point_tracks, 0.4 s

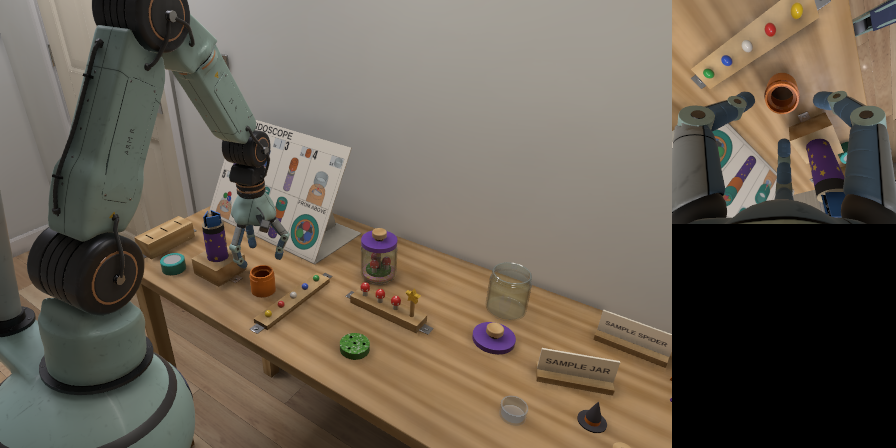R -174 64 1175, 2 87 50, -99 -4 12, 75, tips 0 -45 147, 39 23 147, -39 23 146. Base. Camera 745, -2 -87 -50
0: (251.9, 204.2, 1.115)
1: (277.9, 252.8, 1.169)
2: (236.5, 250.6, 1.180)
3: (0.000, -0.045, 0.147)
4: (0.039, 0.023, 0.147)
5: (-0.039, 0.023, 0.146)
base: (0.000, 0.000, 0.000)

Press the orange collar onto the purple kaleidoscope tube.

0: (254.0, 213.5, 1.127)
1: (279.8, 261.2, 1.181)
2: (238.6, 259.0, 1.192)
3: (0.000, -0.046, 0.147)
